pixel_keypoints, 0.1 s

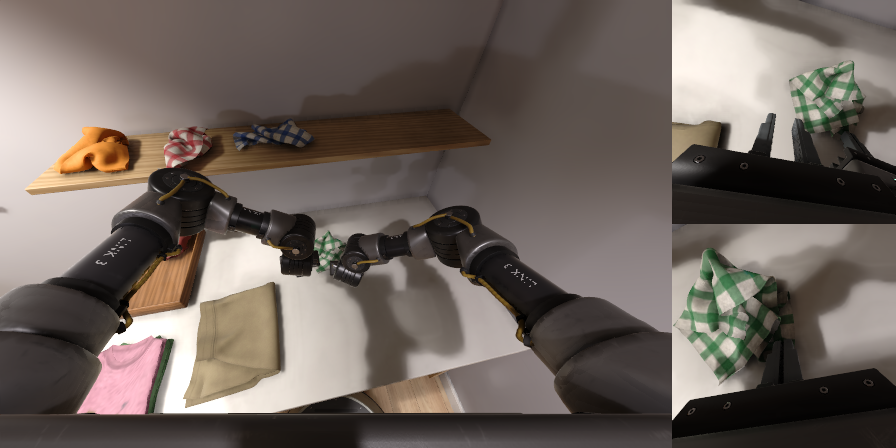R 34 157 842, -1 11 99, 100 0 1, 2. L -115 125 756, -10 16 98, 98 -14 12, 24. Base. Head 0 48. Camera 1526, 0 -67 -74

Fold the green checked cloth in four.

R510565504503562503512562503 L463554501 B500500500 E499500
